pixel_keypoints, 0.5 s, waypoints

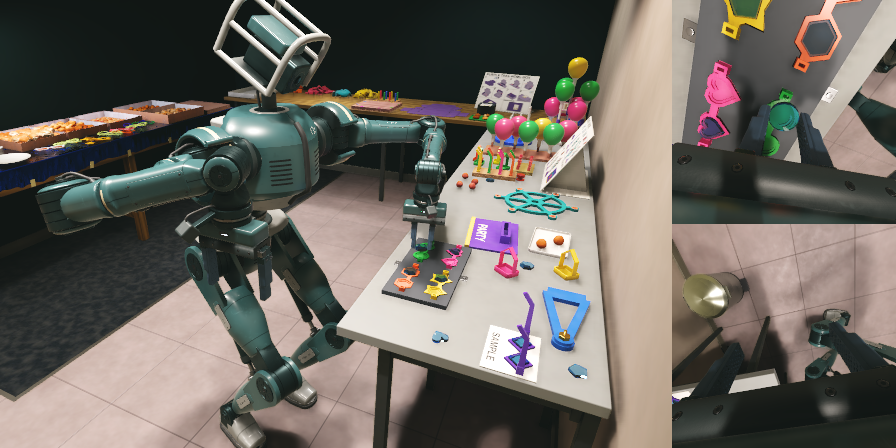R -169 104 792, -1 91 42, -90 -19 39, 100. L 237 55 1265, -1 91 42, -97 -11 22, 32. Base. Camera 1349, 1 -91 -42

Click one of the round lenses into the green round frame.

R396494500431601500375576500 L589469514580527511588528516 B500500500
